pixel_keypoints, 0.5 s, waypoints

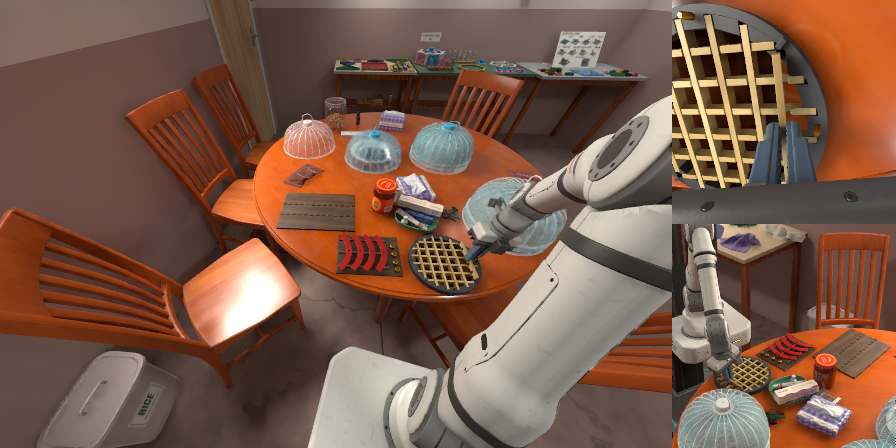R 404 98 668, -20 67 72, 98 17 11, 5. Camera 597, 0 -68 -73

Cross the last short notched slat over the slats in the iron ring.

R661511507631549507635550506
